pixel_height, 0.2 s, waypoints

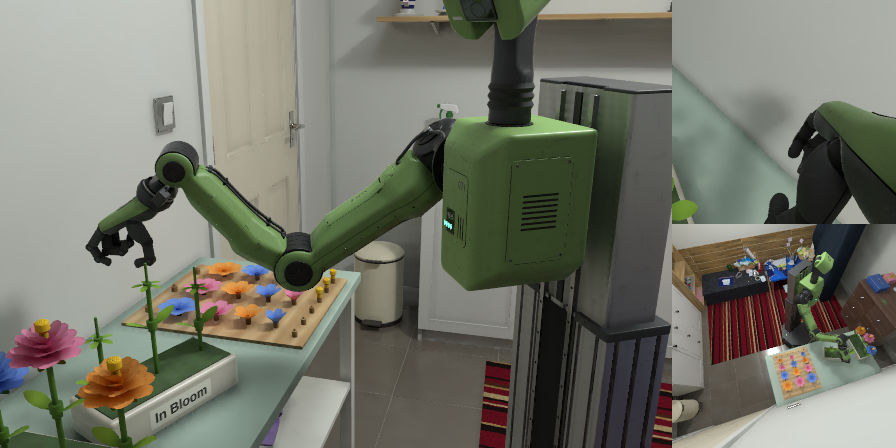R -389 406 1026, -4 100 3, -100 -5 7, 26, tips 16 18 106, 16 75 108, 6 44 74, -10 40 66. Base. Camera 643, 0 30 95, 100 1 0

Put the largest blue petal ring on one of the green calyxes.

R124278215500500500499t500500500i500500500m500500499r500500500 B500500500
